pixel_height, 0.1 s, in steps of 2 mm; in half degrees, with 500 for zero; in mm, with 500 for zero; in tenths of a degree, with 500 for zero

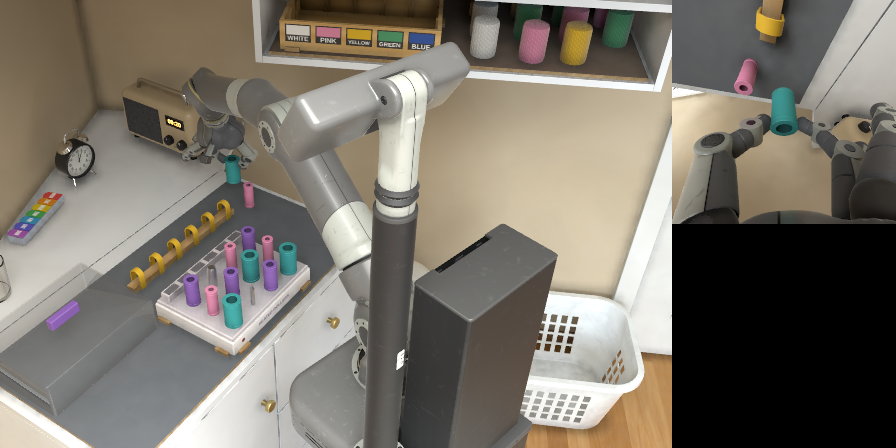R -249 1067 1594, 9 91 40, -94 -6 35, 32, tips 0 -28 176, 30 114 165, 0 26 178, -30 112 167. Base. Camera 1986, 1 62 78, 100 -1 0

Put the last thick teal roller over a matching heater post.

R228157475500491500485t500511497i500492505m500484496r500492505 B500500500
